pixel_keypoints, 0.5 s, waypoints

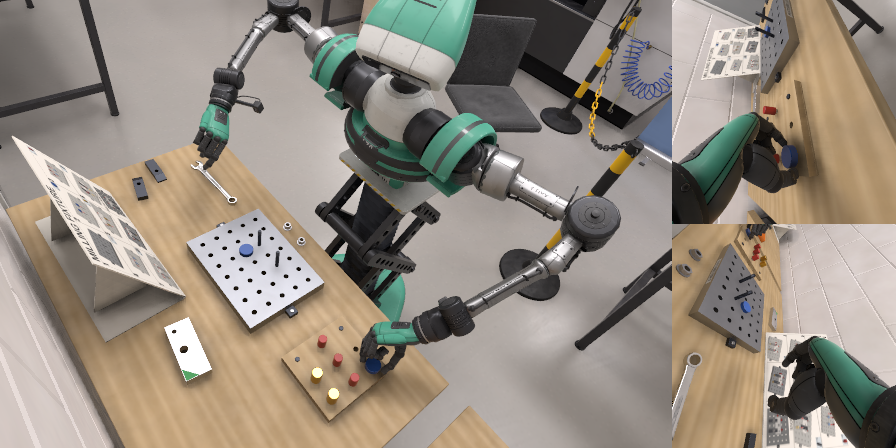R -344 -170 1165, -56 75 34, 34 58 -74, 32, tips 15 14 124, 15 79 125, 6 44 74, -10 40 67, -22 39 60. L 85 310 994, -37 88 31, 89 43 -16, 23, tips 15 -19 124, 15 -72 126, 6 -44 74, -10 -41 66, -21 -39 60. Base. Camera 970, 14 -65 -75

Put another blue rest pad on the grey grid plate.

R391345500t500500500i500500500m500501500r500500500l500500500 L559640500541708502532701499t500492499i501510498m500500498r500500498l500500499 B500500500
